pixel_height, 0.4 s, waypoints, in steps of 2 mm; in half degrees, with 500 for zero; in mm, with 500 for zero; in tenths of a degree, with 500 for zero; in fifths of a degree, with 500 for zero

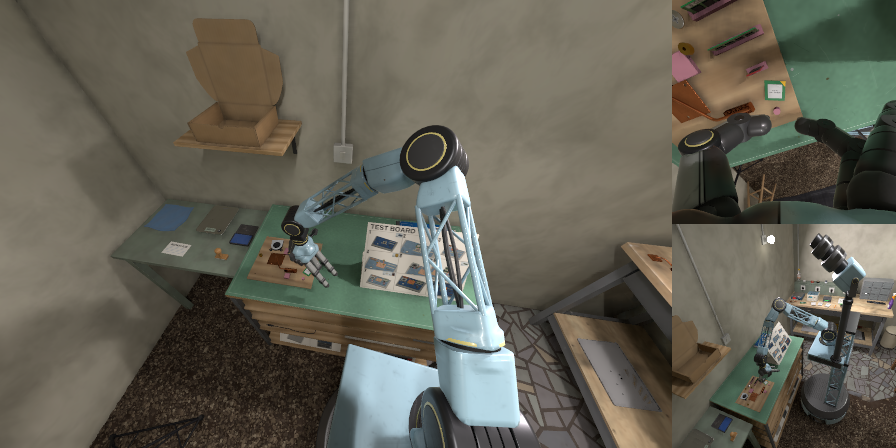R -126 836 508, 3 100 -4, 84 -5 -55, 28, tips 0 -28 157, 30 125 157, 0 24 160, -30 125 157. Base. Head 15 48. Camera 1742, 0 74 67, 100 0 0

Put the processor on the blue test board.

R306267448501500500497t500502500i500501500m500500500r500501500
